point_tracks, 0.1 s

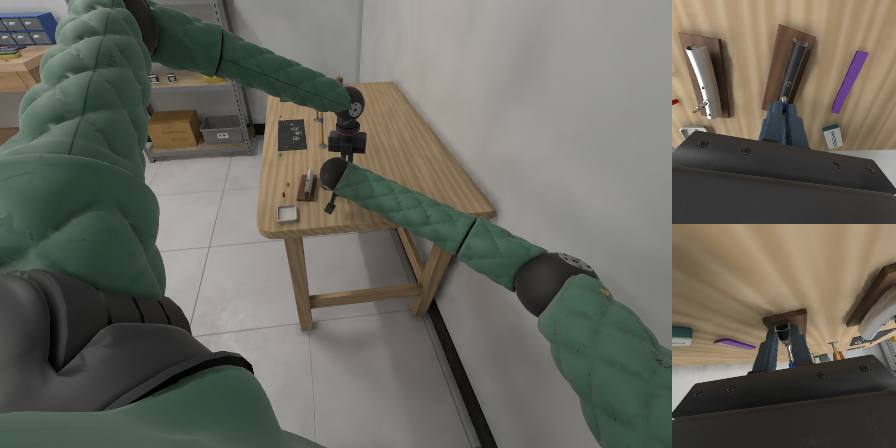R 29 -116 935, 13 4 99, -98 -13 14, 19. L 35 -176 922, 0 72 70, 99 9 -10, 7. Camera 599, 0 -72 -70
0: (339.7, 180.5, 0.816)
1: (349.9, 188.1, 0.933)
2: (338.0, 186.8, 0.938)
10: (346.7, 133.6, 0.839)
11: (349.9, 168.7, 0.921)
12: (341.7, 168.1, 0.924)

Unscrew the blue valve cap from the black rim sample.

0: (339.9, 181.1, 0.819)
1: (347.1, 188.4, 0.936)
2: (341.1, 187.8, 0.939)
10: (346.7, 133.7, 0.839)
11: (349.2, 167.5, 0.926)
12: (342.3, 169.1, 0.920)
